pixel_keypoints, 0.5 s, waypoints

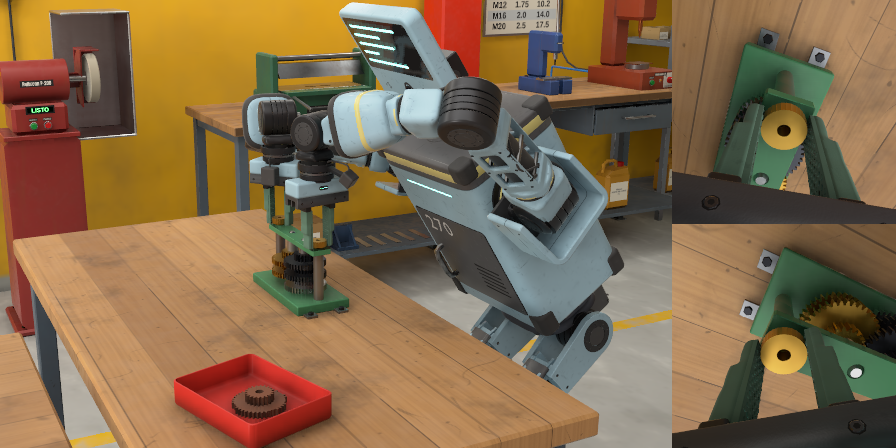R -115 -12 1930, 1 96 26, 89 11 -44, 32. L -34 31 1771, 1 96 27, -85 16 -51, 31. Base. Camera 643, 0 -96 -27

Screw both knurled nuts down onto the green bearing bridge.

R442404500441488498446491502 L480431500476523506487522493 B500500500
